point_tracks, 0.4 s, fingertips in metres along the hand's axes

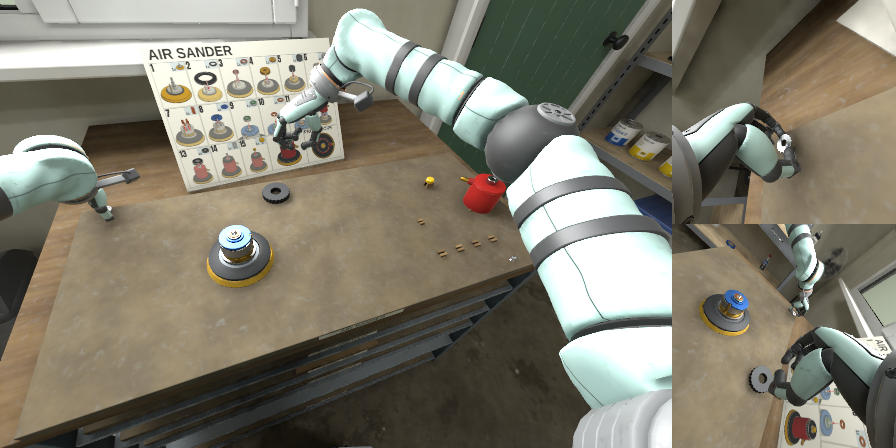R -74 -142 538, -9 67 74, -98 8 -19, 4, tips 14 27 90, 15 51 92, 5 36 62. L -472 -22 576, -8 66 74, 71 56 -42, 9, tips 14 -24 90, 15 -55 92, 5 -37 54. Base. Head -21 36. Camera 476, 8 -67 -74
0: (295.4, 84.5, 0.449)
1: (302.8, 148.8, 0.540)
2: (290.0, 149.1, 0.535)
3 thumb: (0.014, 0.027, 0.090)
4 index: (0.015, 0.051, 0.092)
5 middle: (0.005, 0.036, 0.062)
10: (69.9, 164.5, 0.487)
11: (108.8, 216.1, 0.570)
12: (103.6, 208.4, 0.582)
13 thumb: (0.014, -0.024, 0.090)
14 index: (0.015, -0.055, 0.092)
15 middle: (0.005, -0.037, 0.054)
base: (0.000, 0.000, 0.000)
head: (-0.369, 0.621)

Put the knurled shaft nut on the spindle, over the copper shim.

0: (295.4, 84.5, 0.449)
1: (302.8, 148.8, 0.540)
2: (290.0, 149.2, 0.535)
5 middle: (0.005, 0.036, 0.063)
10: (68.5, 162.1, 0.483)
11: (107.0, 213.2, 0.568)
12: (103.4, 207.9, 0.577)
13 thumb: (0.014, -0.028, 0.089)
14 index: (0.015, -0.052, 0.091)
